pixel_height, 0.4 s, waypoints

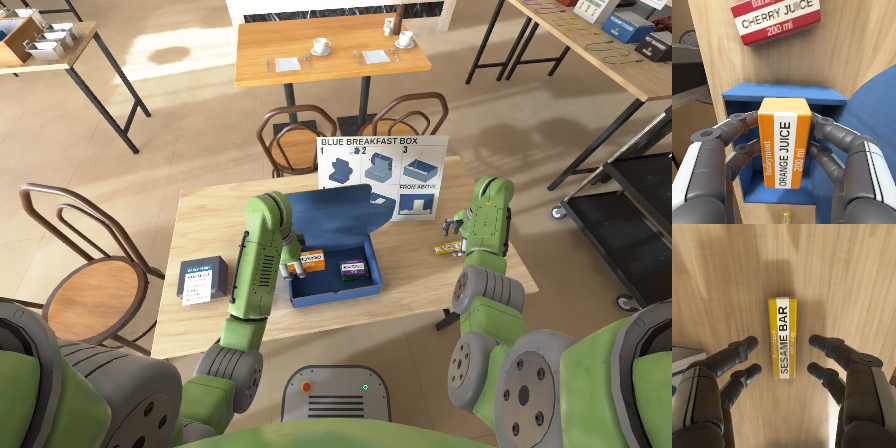R 398 782 436, 0 100 0, 21 0 -98, 56, tips 18 -36 147, 18 36 146, -18 36 146, -18 -36 146. L -115 699 321, 9 100 1, -18 1 98, 42, tips 18 29 146, 18 -29 146, -18 -29 146, -18 29 146. Base. Head 0 57. Camera 829, 0 84 54, 100 0 0

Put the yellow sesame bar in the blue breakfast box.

R455241048500500500501t500500500i500500500m500500500r500500500 L305260126502502495485t500483495i500523493m500525492r500476493 B500500500 E500500
